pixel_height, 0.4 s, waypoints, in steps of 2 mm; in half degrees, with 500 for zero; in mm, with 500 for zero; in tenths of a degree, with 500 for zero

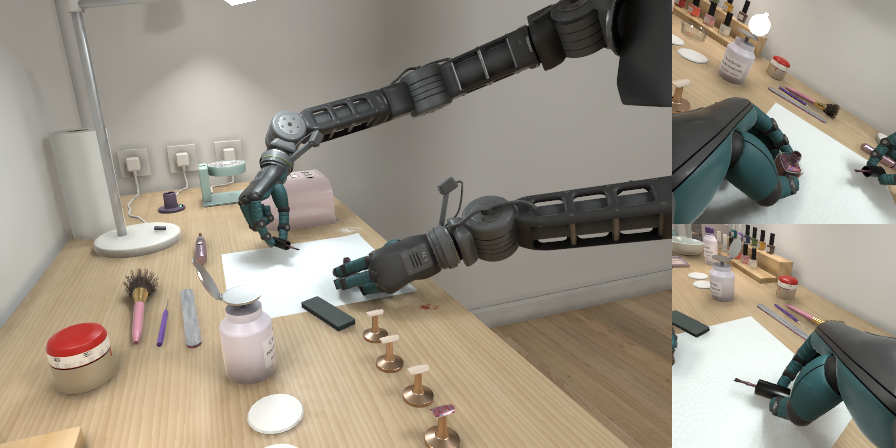R -123 285 794, 22 93 -31, -67 -9 -74, 4, tips 15 33 124, 16 60 125, 7 45 63, -10 42 56. L 6 304 676, -67 45 59, 66 0 75, 21, tips 15 -30 123, 23 -66 125, 7 -66 125, -10 -42 56. Base. Camera 1067, -2 31 95, 100 5 0

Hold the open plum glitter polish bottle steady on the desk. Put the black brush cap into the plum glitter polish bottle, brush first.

R289226406489462542496t500503499i500497499m500500503r500500503 L349271381500500500485t504465483i498520493m499520491r500500500 B500500500
